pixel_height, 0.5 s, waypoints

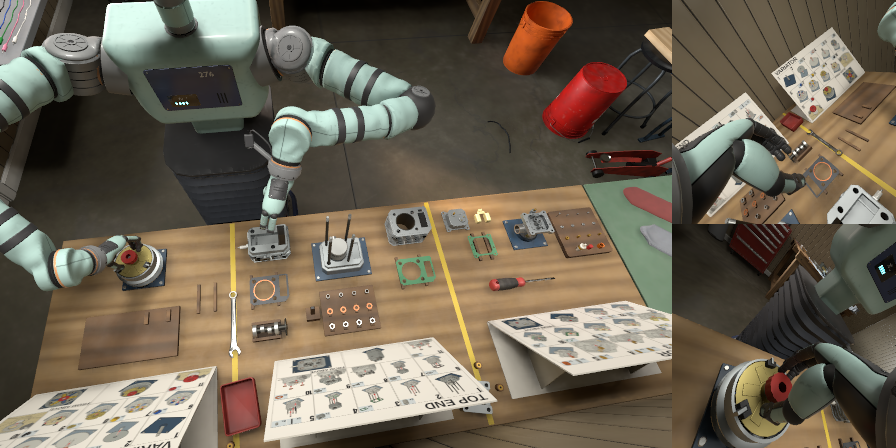R -494 865 324, 1 100 0, 37 0 93, 42, tips 13 12 104, 18 67 105, 3 67 105. L -120 686 355, -26 97 1, 3 0 100, 30, tips 13 -18 105, 18 -61 105, 4 -60 105. Base. Camera 965, 4 89 44, 100 -5 0

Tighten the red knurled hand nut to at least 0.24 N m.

R128255100500375501499t500501500i500500500m500500500 L267216279500500500501t500500500i500500500m500499500 B500500500
